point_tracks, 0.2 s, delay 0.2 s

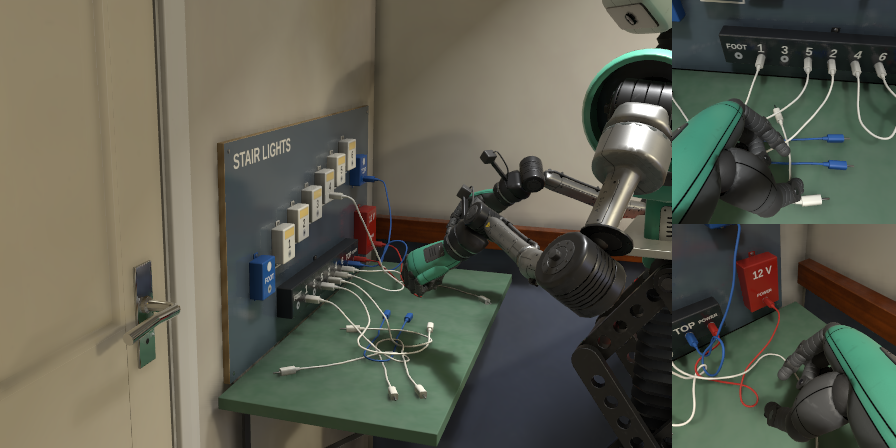R 269 20 1809, -58 82 3, -27 -23 93, 14, tips 15 27 124, 16 68 125, 6 43 74, -10 40 66, -22 39 60. L 173 122 1586, 4 65 76, 100 -9 2, 14, tips 15 -27 124, 15 -68 125, 6 -44 74, -10 -40 66, -21 -39 59. Base. Camera 1389, 1 -97 -23
0: (484.1, 188.6, 1.805)
1: (456.4, 233.5, 1.793)
2: (450.3, 230.0, 1.825)
3: (0.015, 0.027, 0.124)
4: (0.016, 0.068, 0.125)
5: (0.006, 0.043, 0.074)
6: (-0.010, 0.040, 0.066)
7: (-0.022, 0.039, 0.060)
10: (424.6, 246.0, 1.495)
11: (430.4, 283.3, 1.587)
12: (413.4, 284.8, 1.586)
13: (0.015, -0.027, 0.124)
14: (0.015, -0.068, 0.125)
15: (0.006, -0.044, 0.074)
16: (-0.010, -0.040, 0.066)
17: (-0.021, -0.039, 0.059)
base: (0.000, 0.000, 0.000)

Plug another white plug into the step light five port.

0: (484.0, 188.5, 1.805)
1: (456.3, 233.5, 1.793)
2: (450.1, 229.9, 1.825)
4: (0.015, 0.068, 0.125)
5: (0.006, 0.043, 0.075)
7: (-0.021, 0.039, 0.060)
10: (429.2, 277.1, 1.503)
11: (438.0, 313.4, 1.591)
12: (421.1, 312.6, 1.596)
14: (0.015, -0.067, 0.126)
15: (0.006, -0.044, 0.075)
16: (-0.010, -0.041, 0.065)
